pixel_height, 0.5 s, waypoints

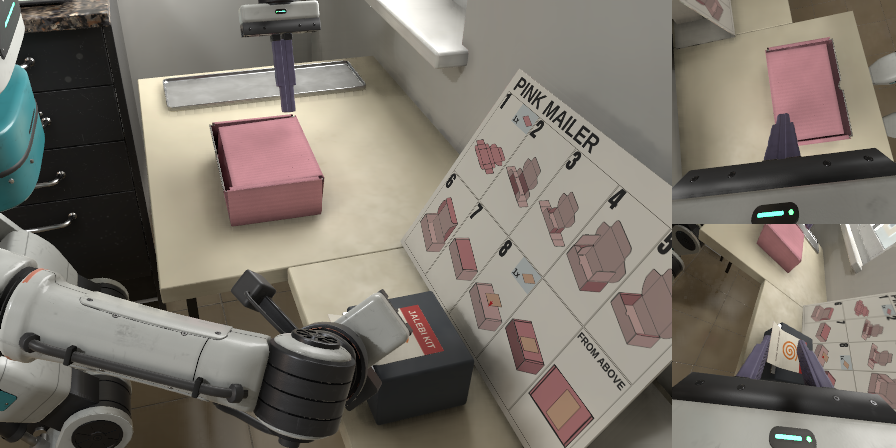R 33 511 504, 20 59 78, 79 -57 23, 50. L -77 495 1026, 10 91 -39, -97 0 -24, 0. Base. Camera 607, 1 59 81, 100 -1 0

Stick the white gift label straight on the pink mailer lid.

R355330100500500500451 L287104112 B500500500
